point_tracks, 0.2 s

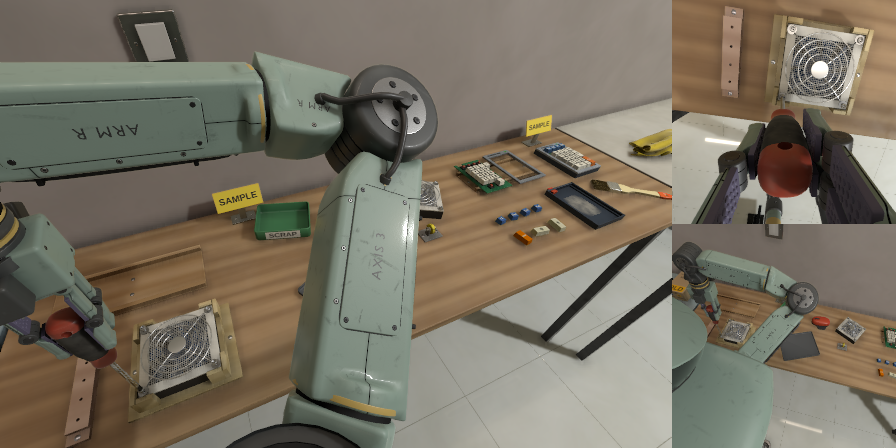R -287 124 350, 0 72 69, 86 -35 37, 31. Base. Head -20 44. Camera 538, 0 -72 -69
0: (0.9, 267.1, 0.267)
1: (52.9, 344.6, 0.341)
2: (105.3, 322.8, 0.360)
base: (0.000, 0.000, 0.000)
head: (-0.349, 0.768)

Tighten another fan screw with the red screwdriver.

0: (3.6, 269.7, 0.267)
1: (63.8, 335.0, 0.351)
2: (101.4, 333.6, 0.352)
